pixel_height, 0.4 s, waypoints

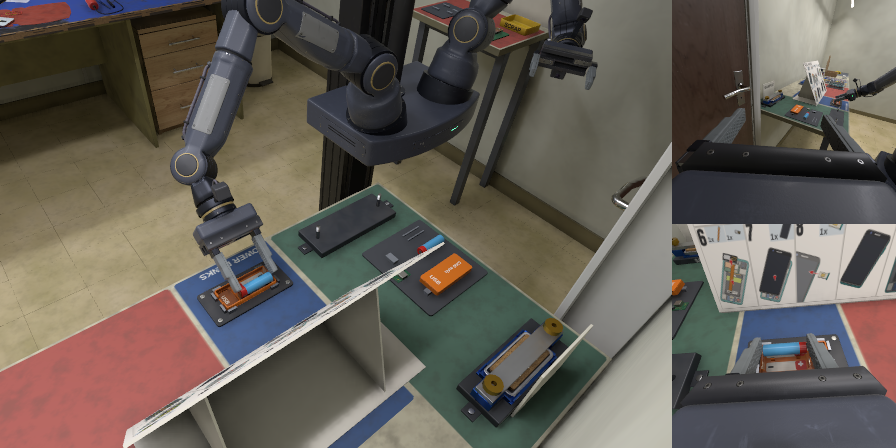R -100 649 532, 53 55 -64, -77 0 -64, 64. L 540 444 979, -39 7 -92, -92 0 39, 110. Camera 690, 5 69 72, 100 -7 0

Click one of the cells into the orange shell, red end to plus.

R253279028501500500489 L560076246
